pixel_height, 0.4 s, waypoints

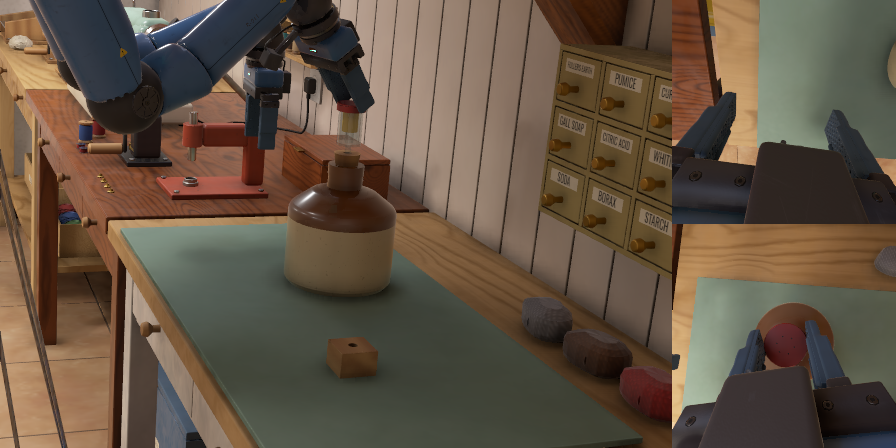R 50 284 1689, 46 82 34, 60 0 -80, 44. L -101 401 1917, 0 100 0, 29 0 -96, 94. Base. Camera 586, 2 28 96, 100 -8 0

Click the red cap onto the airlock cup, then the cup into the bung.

R350112279500500499490 L259135184 B500500500
